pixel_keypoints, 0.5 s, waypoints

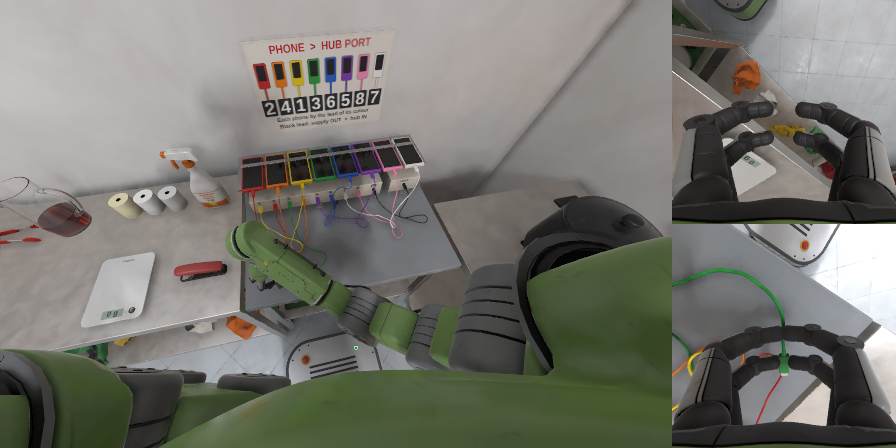R -197 170 717, -1 53 85, -74 57 -36, 0, tips 18 -6 131, 18 5 130, -18 12 129, -18 -12 130. L -572 369 516, 0 53 85, -55 71 -44, 21, tips 18 18 131, 18 -18 130, -18 -19 130, -18 19 131. Base. Camera 737, 0 -53 -85

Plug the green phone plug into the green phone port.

R476511473482537475476541479t500523478i500467467m500467471r500534470 L192745498245749501261726496t500499499i500500500m500500500r500500500 B500500500
